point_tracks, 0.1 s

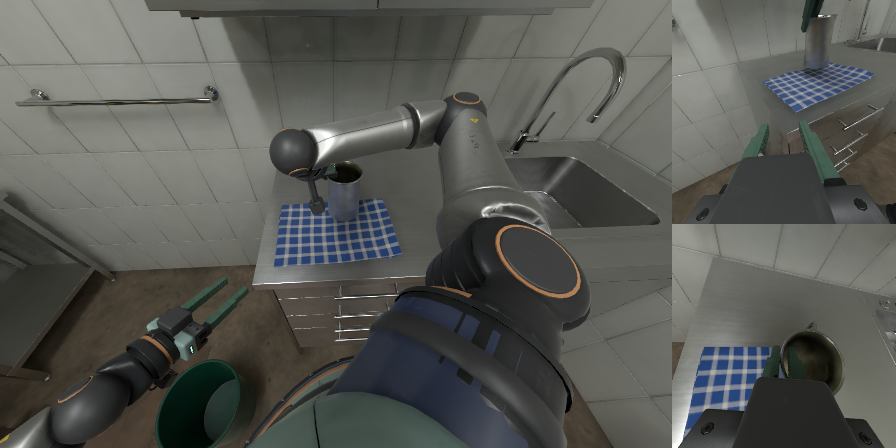R -16 -122 561, 22 -6 97, 97 -8 -22, 11. L -218 134 469, 37 -40 84, 92 28 -27, 44. Head -48 48. Camera 1403, 0 -67 -74
0: (313.7, 165.5, 0.444)
1: (322.6, 175.2, 0.564)
2: (334.4, 173.6, 0.558)
10: (175.8, 333.9, 0.368)
11: (243.3, 292.7, 0.461)
12: (219.0, 281.7, 0.478)
head: (-0.839, 0.839)

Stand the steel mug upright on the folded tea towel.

0: (303.7, 174.4, 0.439)
1: (317.3, 182.3, 0.558)
2: (325.1, 181.3, 0.553)
10: (175.8, 334.0, 0.368)
11: (243.3, 292.8, 0.461)
12: (219.0, 281.8, 0.478)
